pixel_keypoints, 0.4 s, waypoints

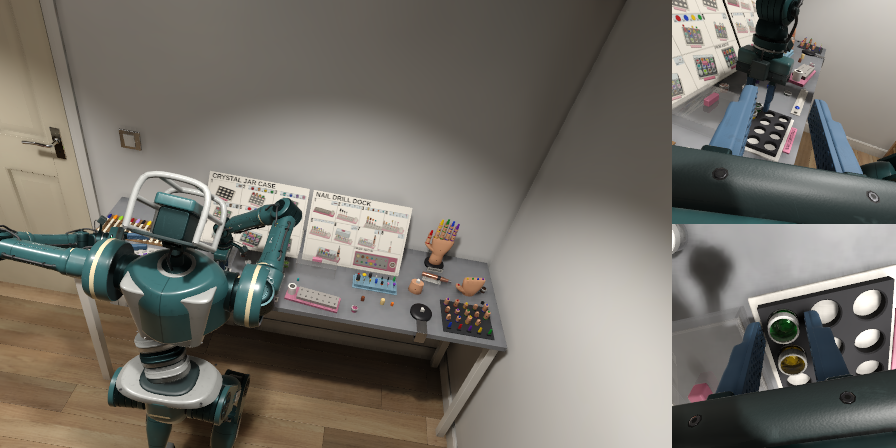R -444 172 1816, -15 77 63, -9 62 -78, 34. L -683 64 1640, 98 2 22, 16 63 -76, 44. Base. Camera 1369, 16 -76 -63

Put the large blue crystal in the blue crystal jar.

R388527496391552499386569494 L273524500 B500500500
